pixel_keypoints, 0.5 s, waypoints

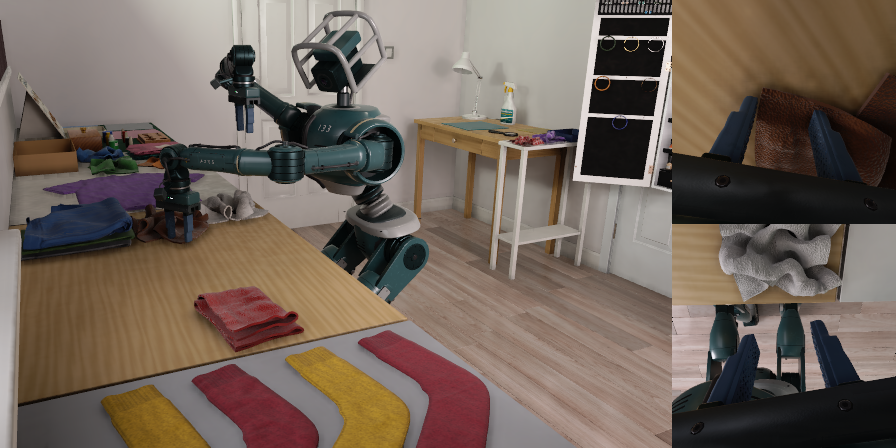R -273 -289 1836, -1 95 30, -61 -24 75, 46. L -409 30 1604, -2 95 30, -88 -16 45, 46. Base. Camera 1337, 1 -95 -30

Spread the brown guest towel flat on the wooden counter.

L342452501335514501354522501 B500500500
